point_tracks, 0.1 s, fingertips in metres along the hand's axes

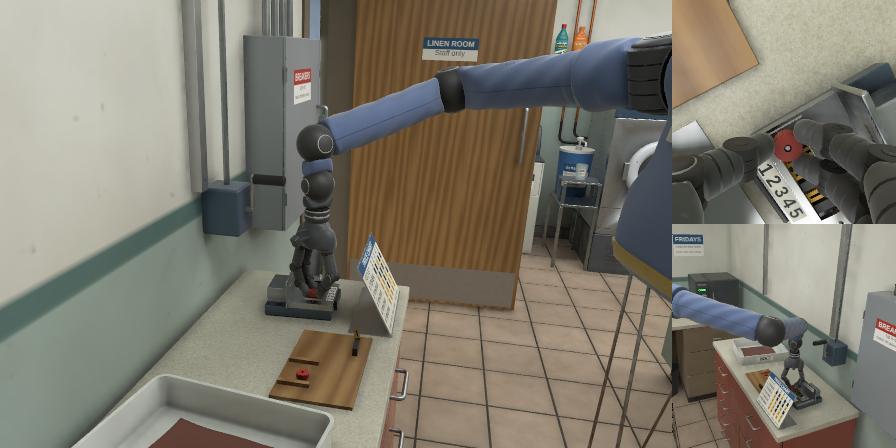R -53 159 1360, -4 95 30, -75 -23 62, 15, tips 0 -19 177, 15 17 178, -15 18 178. Camera 650, 3 -95 -30
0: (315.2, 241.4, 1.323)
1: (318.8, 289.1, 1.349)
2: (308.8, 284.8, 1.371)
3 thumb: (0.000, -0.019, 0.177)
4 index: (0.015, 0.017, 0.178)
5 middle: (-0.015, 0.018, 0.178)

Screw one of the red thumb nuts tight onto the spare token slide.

0: (315.0, 240.4, 1.324)
1: (319.5, 288.3, 1.349)
2: (308.0, 283.8, 1.371)
3 thumb: (0.000, -0.021, 0.177)
4 index: (0.015, 0.020, 0.178)
5 middle: (-0.015, 0.021, 0.178)
